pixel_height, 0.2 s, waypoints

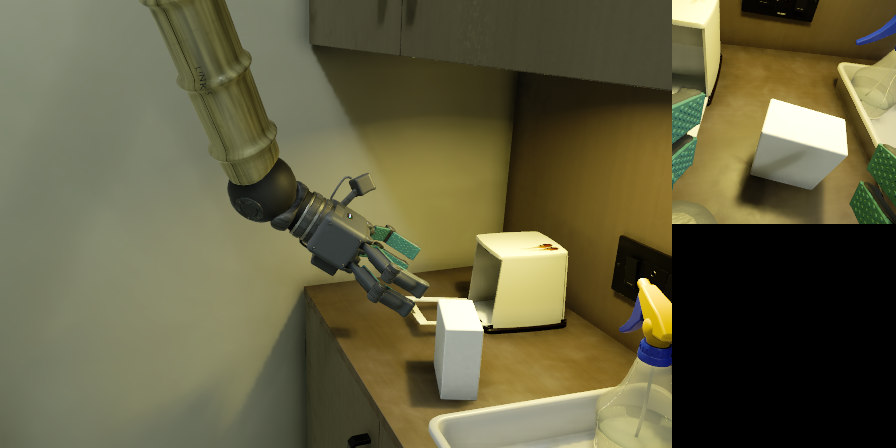R 104 319 725, 85 53 -4, -5 1 -100, 112. Camera 456, 0 32 95, 100 -1 0

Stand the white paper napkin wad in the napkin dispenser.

R418292123500500500500
